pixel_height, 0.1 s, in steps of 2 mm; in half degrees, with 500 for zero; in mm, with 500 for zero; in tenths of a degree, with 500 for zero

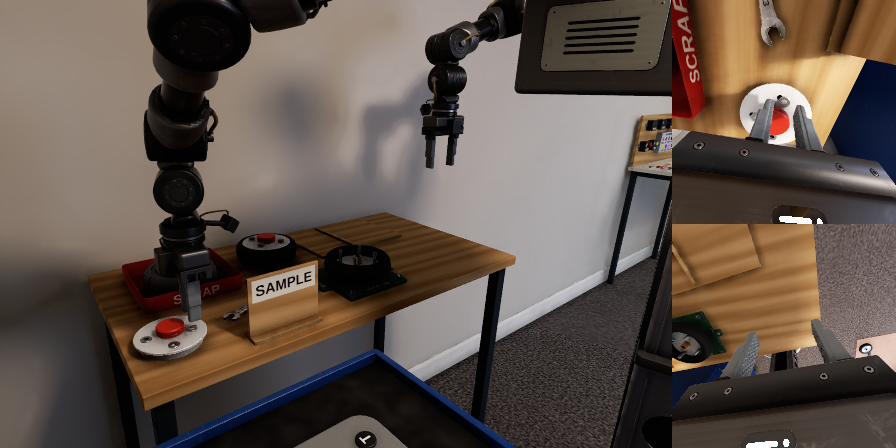R 280 188 1141, 0 100 0, 80 0 60, 70. L -239 357 643, 0 100 0, 55 0 -83, 27. Base. Camera 1255, 0 30 95, 100 -1 0

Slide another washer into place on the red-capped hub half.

R439161533 L191311445500500500500 B500500500
